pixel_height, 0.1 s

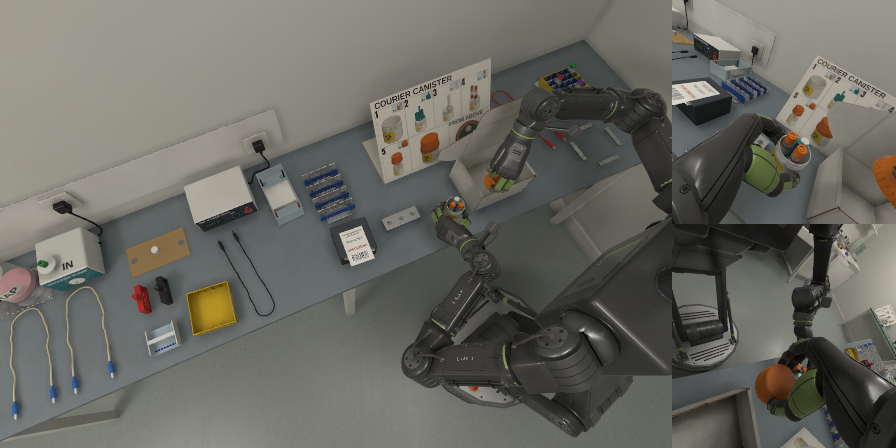R 413 930 507, -4 99 11, -37 9 -93, 49, tips 15 12 124, 24 77 125, 6 77 125, -10 42 56, -22 42 51. L 305 1034 458, 31 52 80, 94 -3 -34, 48, tips 15 -16 124, 24 -78 125, 6 -78 125, -10 -43 56, -22 -42 51. Base. Camera 1183, -4 93 38, 100 4 0

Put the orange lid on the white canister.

R481185251496495498485t502530494i498485497m501485496r500500500l501499501 L452209149500500500485t504460487i498522496m499520495r500500500l500500500 B500500500
